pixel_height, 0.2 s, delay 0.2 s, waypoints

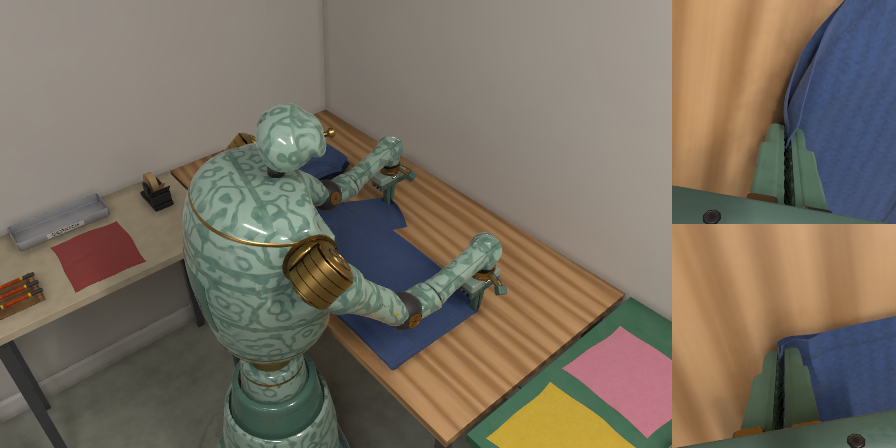R 371 1225 1128, 2 100 2, -78 2 -62, 4. L 161 1215 1598, 2 100 2, -78 3 -63, 3. Base. Camera 1245, -1 64 77, 100 2 0

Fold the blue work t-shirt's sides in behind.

R474299038505501494502 L385191070499500502497 B500500499
